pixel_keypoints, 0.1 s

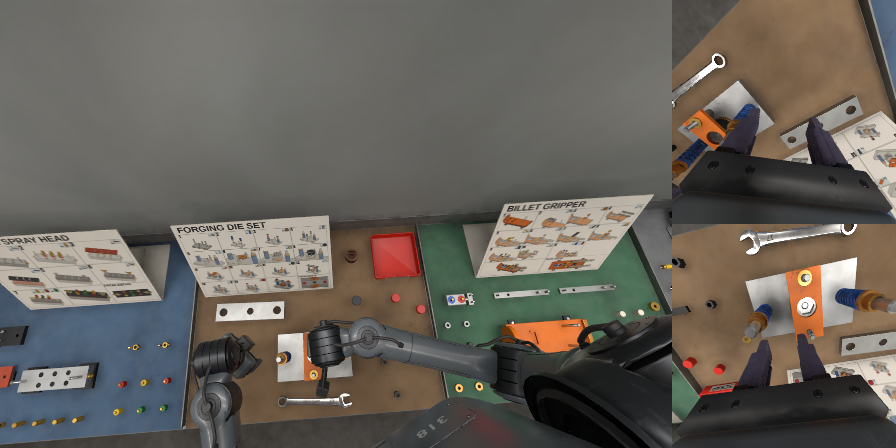R -19 316 778, -1 37 93, -100 6 -3, 38. L -235 341 777, 0 37 93, -75 -61 24, 66. Base. Head -29 69. Camera 995, 0 -36 -93

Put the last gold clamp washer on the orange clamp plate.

R504662560514662552493664553 L395695500399674500421709500 B500500500
